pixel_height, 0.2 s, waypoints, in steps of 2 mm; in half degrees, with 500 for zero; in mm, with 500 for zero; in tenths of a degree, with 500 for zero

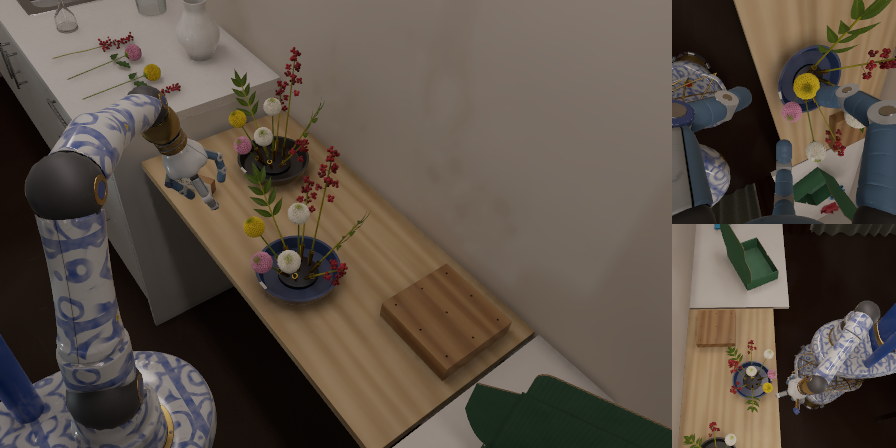R -220 847 902, 33 93 13, 94 -32 -10, 67, tips 0 -41 143, 36 20 143, -36 21 143. Base. Camera 1911, 4 72 70, 100 -6 0

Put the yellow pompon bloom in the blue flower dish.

done
